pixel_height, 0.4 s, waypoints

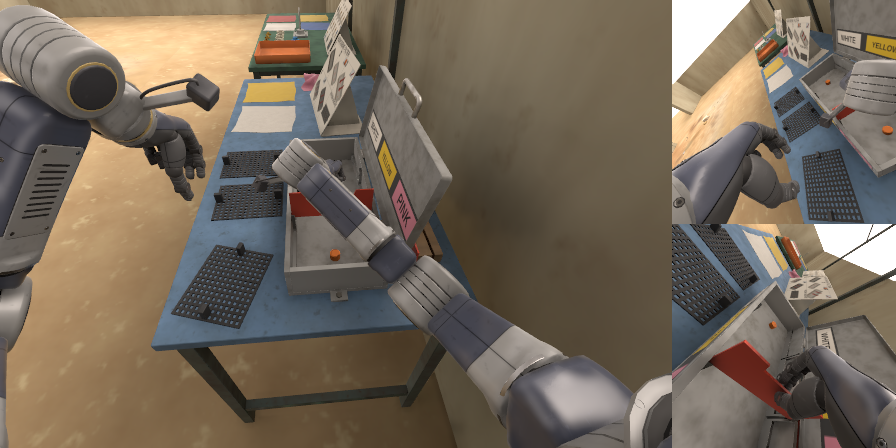R -12 483 571, 34 94 10, -2 -9 100, 0, tips 14 39 124, 23 51 125, 6 53 125, -10 43 55, -22 42 51. L -233 293 388, 0 100 0, 14 0 -99, 40, tips 15 -19 125, 24 -74 126, 6 -74 125, -10 -40 66, -21 -39 60. Base. Head -8 45. Camera 616, 0 71 70, 100 0 0

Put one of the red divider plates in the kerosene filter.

R330199127500500500500t503520492i497486494m500492496r500499500l500500500 L190180323500500500501t500501500l500500500 B500500500 E501500
